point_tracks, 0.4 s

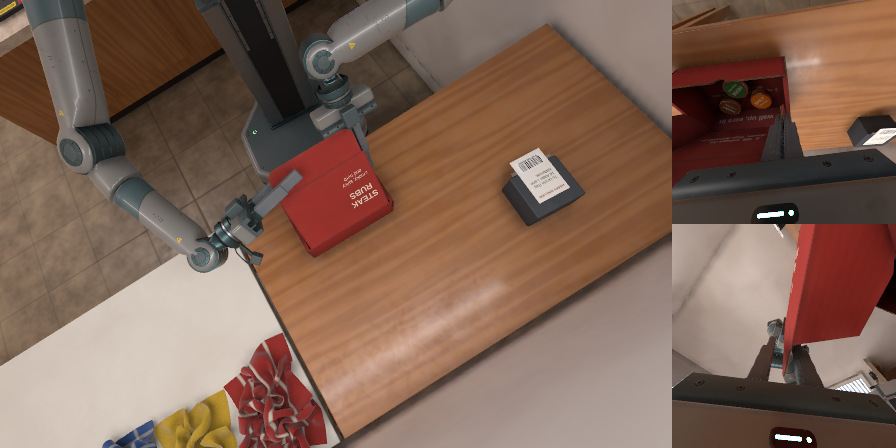R -91 -106 782, 74 -67 -11, -27 -44 85, 32. L 69 -142 858, 38 66 65, 85 -53 4, 3. Base. Camera 922, -16 -26 -95
0: (251.8, 211.0, 0.796)
1: (294.3, 176.9, 0.760)
2: (290.1, 168.9, 0.805)
10: (346.0, 118.2, 0.780)
11: (369.1, 159.3, 0.858)
12: (360.8, 164.4, 0.857)
base: (0.000, 0.000, 0.000)

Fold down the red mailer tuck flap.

0: (251.9, 211.3, 0.797)
1: (293.0, 174.8, 0.775)
2: (291.3, 171.7, 0.792)
10: (346.3, 118.4, 0.781)
11: (372.8, 157.2, 0.859)
12: (357.6, 166.7, 0.858)
